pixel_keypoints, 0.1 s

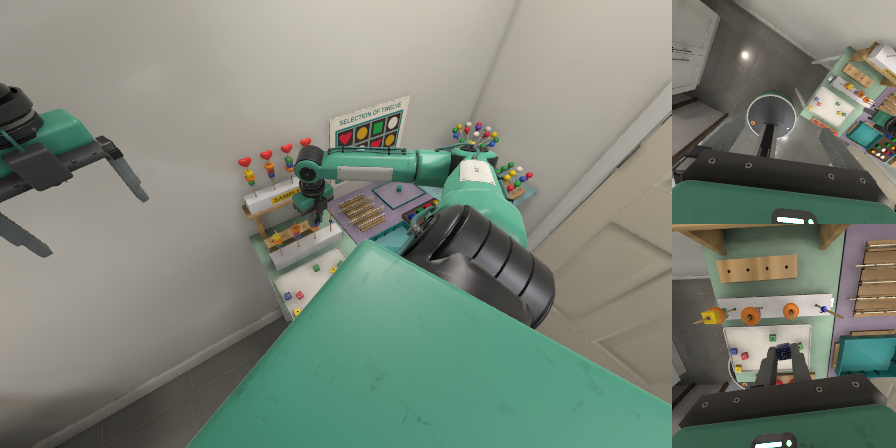R -63 -11 784, 0 66 75, 76 -48 43, 20. L -324 -9 338, 0 66 75, 59 -60 53, 110. Camera 775, 0 -66 -75

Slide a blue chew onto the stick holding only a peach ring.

R473428502471476506481470499 L171364499
